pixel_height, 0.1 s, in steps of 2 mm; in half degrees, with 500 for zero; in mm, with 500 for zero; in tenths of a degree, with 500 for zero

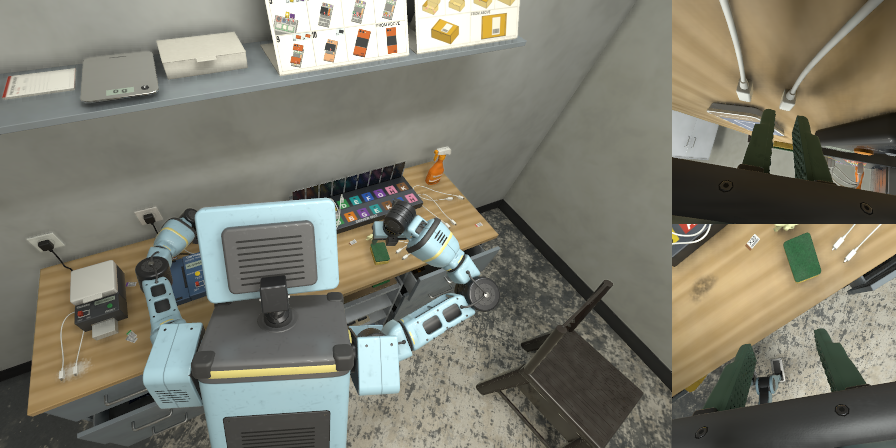R 225 930 665, -3 96 26, 100 1 6, 56. L -357 1200 806, 76 64 -12, 15 1 99, 18. Base. Camera 2036, 5 78 62, 100 -6 0

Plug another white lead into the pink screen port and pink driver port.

R383240553 L234246412 B500500500
